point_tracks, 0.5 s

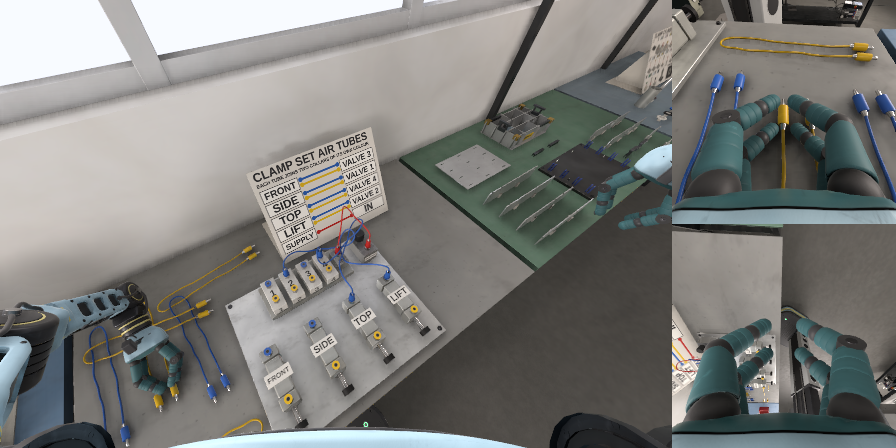R 539 -21 498, -12 68 73, 58 64 -50, 25, tips 19 -20 131, 19 21 131, -19 20 131, -19 -21 131. L -393 368 608, 52 85 -5, -80 47 -37, 7, tips 19 11 131, 19 -12 131, -19 -14 132, -19 16 132. Base. Head -1 52. Camera 733, 0 -62 -79
0: (685.7, 158.1, 0.411)
1: (604.0, 204.8, 0.510)
2: (630.4, 219.4, 0.487)
3: (0.019, -0.020, 0.131)
4: (0.019, 0.021, 0.131)
5: (-0.019, 0.020, 0.131)
6: (-0.019, -0.021, 0.131)
10: (141.1, 336.2, 0.614)
11: (160.3, 385.0, 0.603)
12: (172.2, 377.1, 0.613)
13: (0.019, 0.011, 0.131)
14: (0.019, -0.012, 0.131)
15: (-0.019, -0.014, 0.132)
16: (-0.019, 0.016, 0.132)
base: (0.000, 0.000, 0.000)
head: (-0.015, 0.905)

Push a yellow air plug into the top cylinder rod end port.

0: (685.5, 157.8, 0.411)
1: (603.9, 204.7, 0.509)
2: (630.2, 219.2, 0.487)
6: (-0.019, -0.020, 0.131)
10: (141.7, 336.9, 0.615)
11: (162.3, 384.6, 0.606)
12: (171.2, 378.7, 0.613)
13: (0.019, 0.001, 0.131)
14: (0.019, -0.004, 0.131)
15: (-0.019, -0.005, 0.131)
16: (-0.019, 0.004, 0.131)
